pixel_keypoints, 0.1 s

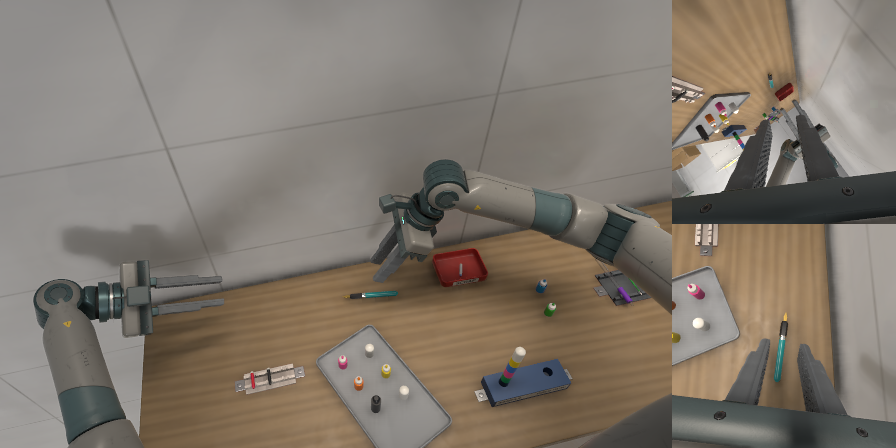R 91 93 1003, -38 63 68, -6 -75 66, 36. L -230 129 905, 89 -3 46, -15 -96 23, 32. Base. Camera 928, -4 -66 -75

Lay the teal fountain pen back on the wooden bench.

R570502484543572484540540485 L313608500379579500381619500 B500500500
